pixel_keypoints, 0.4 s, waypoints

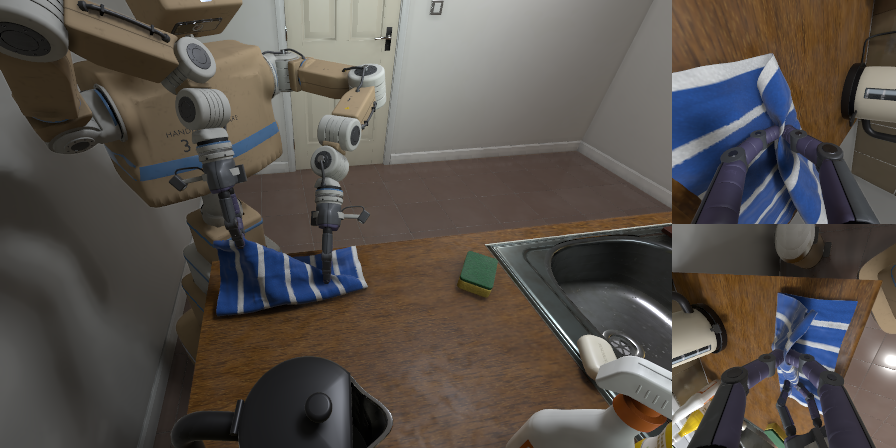R -181 28 616, 19 95 24, -17 -21 96, 0, tips 0 -7 147, 0 7 148. L -19 106 683, -3 99 -11, -1 -11 -99, 0, tips 0 5 148, 0 -11 148. Camera 540, 1 -78 -63

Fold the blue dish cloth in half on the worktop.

R385425485403523485404519485t500515493i500478489 L494482487t500470480i500541472
